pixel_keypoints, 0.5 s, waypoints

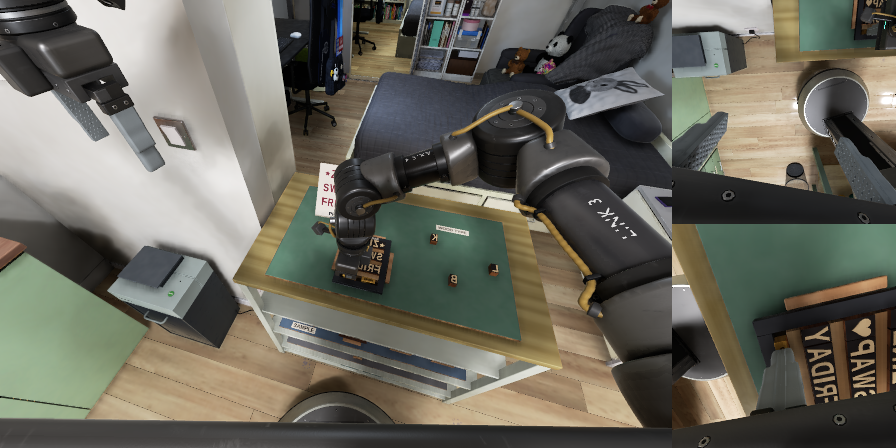R 35 124 671, 0 64 77, 27 -74 62, 0. L -266 -100 328, 0 64 77, 85 41 -33, 110. Camera 637, 0 -64 -77

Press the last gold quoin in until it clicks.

R533512416526574408531543448 L201203497
